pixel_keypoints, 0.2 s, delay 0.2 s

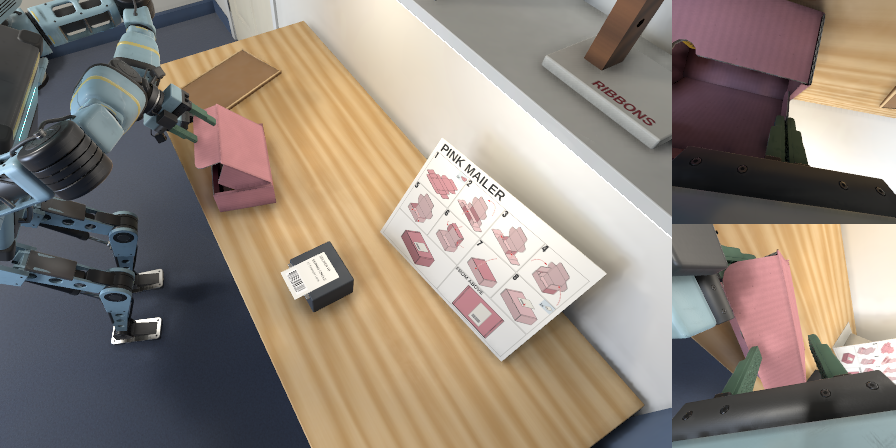R -336 -237 1025, 61 31 73, 76 -48 -43, 63. L -338 -291 1146, 88 8 47, -22 -81 54, 2. Base. Camera 1694, 0 -54 -84

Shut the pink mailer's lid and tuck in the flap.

R323324506356377507378345504 L334331500379337503380351496 B500500500
